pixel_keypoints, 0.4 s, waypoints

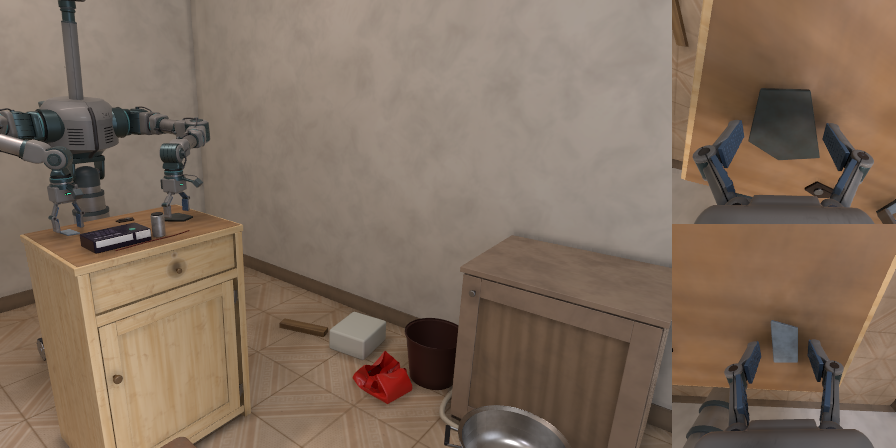R -855 7 1463, -2 96 29, -56 23 -80, 61. L -570 -35 1642, -1 96 28, -28 27 -92, 96. Base. Camera 1234, 1 -96 -28

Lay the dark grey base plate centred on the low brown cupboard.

R229456504247505503222515504 L339444505332499504351486504 B500500500
